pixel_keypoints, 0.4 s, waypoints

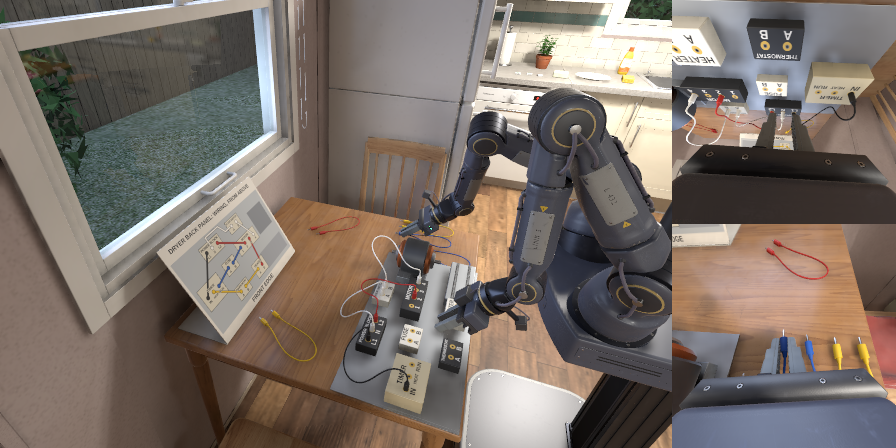R 244 29 1388, -76 44 48, 20 -54 82, 10. L 249 229 908, -56 51 65, -41 50 -76, 22. Base. Camera 837, 2 -83 -56

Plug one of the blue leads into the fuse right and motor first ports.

R599458465570485471570482466 L646615500603654500606635500 B500500500
